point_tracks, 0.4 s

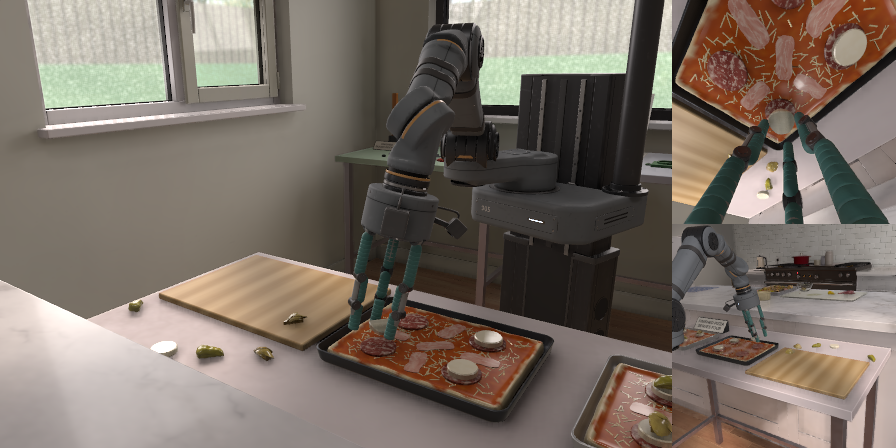R 56 144 794, -20 96 21, 74 28 -61, 46. Base. Camera 421, -2 -96 -28
0: (391.1, 242.9, 0.769)
1: (356.2, 311.6, 0.814)
2: (391.0, 329.1, 0.774)
base: (0.000, 0.000, 0.000)

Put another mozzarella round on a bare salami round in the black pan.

0: (389.5, 248.6, 0.772)
1: (355.0, 316.9, 0.816)
2: (389.6, 334.5, 0.776)
